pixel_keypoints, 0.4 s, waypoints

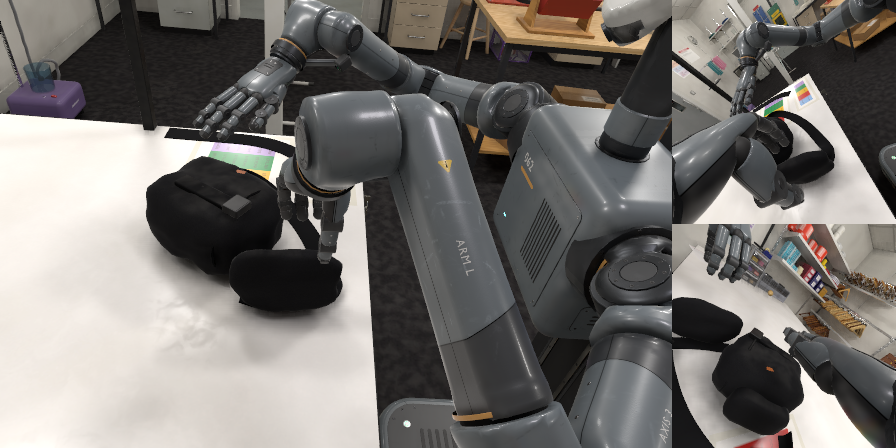R -137 -148 828, -24 86 45, -58 25 -77, 28, tips 58 103 74, 33 142 97, 6 152 102, -22 144 97. L -22 7 597, -10 75 65, 25 65 -72, 61, tips 16 -8 124, 27 -85 125, 6 -85 125, -16 -85 121. Camera 598, 9 -76 -65

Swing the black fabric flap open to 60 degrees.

R444254514439356510422359516t501501500i500499501m500500500r500501500 L489394448494559451469489457t500501500i500500500m500500500r500499500
